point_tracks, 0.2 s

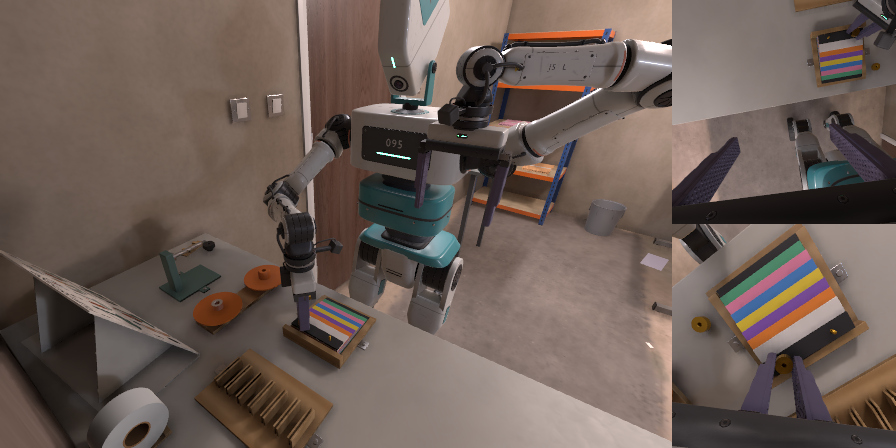R -80 236 764, -1 88 47, 23 46 -86, 23. L 235 -29 633, 0 88 47, -81 -28 52, 128. Base. Camera 623, 0 -88 -47
0: (300.2, 280.3, 0.707)
1: (301.3, 312.9, 0.783)
2: (303.8, 325.8, 0.745)
10: (462.0, 150.0, 0.577)
11: (416.5, 199.9, 0.672)
12: (489.6, 218.4, 0.594)
base: (0.000, 0.000, 0.000)

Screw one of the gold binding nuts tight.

0: (300.1, 280.5, 0.707)
1: (303.6, 316.2, 0.773)
2: (301.5, 322.3, 0.755)
10: (462.0, 149.9, 0.577)
11: (416.5, 199.8, 0.672)
12: (489.6, 218.3, 0.594)
